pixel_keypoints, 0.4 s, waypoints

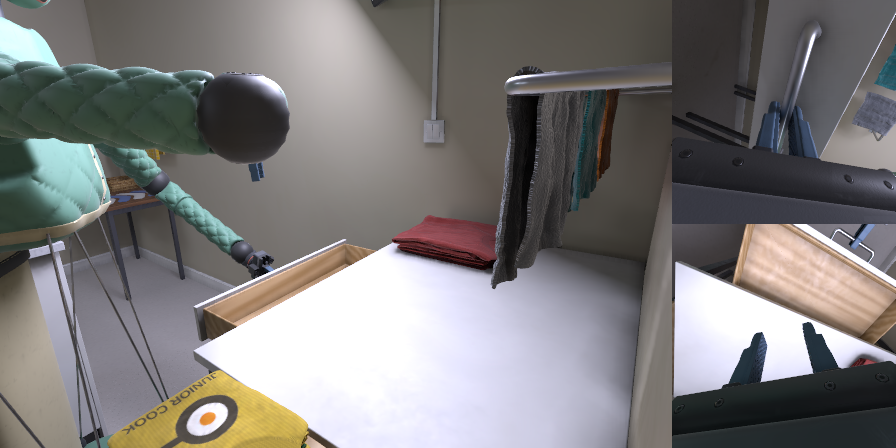R -208 -130 997, 13 95 28, 3 -29 96, 43. L -212 203 1363, 75 44 -50, 19 -87 -46, 12. Base. Camera 1285, -4 -96 -29

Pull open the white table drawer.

R413357500 L420557502442571497440591507 B500500500
